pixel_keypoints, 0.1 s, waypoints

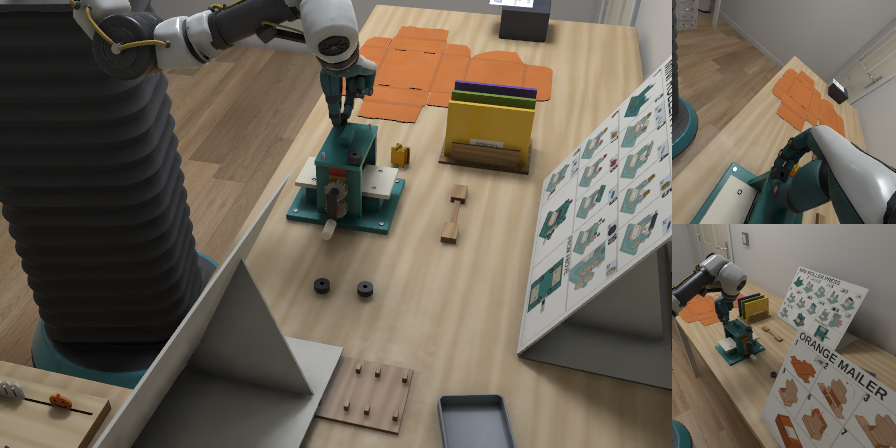R 6 -179 1189, 1 80 60, 26 -58 77, 15, tips 16 32 124, 23 60 125, 6 63 124, -10 42 56, -22 42 51. Base. Camera 720, -1 -79 -61

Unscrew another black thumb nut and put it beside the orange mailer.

R503232500503339505503330496t499511497i499495498m500496498r500499501l500500500 B500500500
